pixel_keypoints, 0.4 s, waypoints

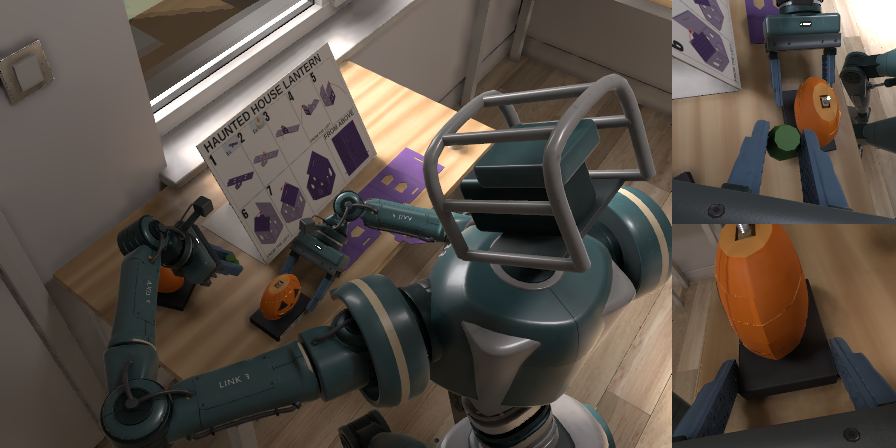R -82 142 1344, -52 86 -2, -79 -47 39, 75. L -192 71 1212, 53 22 82, 54 66 -53, 26. Base. Camera 1139, 1 -65 -76

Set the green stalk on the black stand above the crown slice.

R489528500475619501443588499 L375559514424588513420575503 B500500500
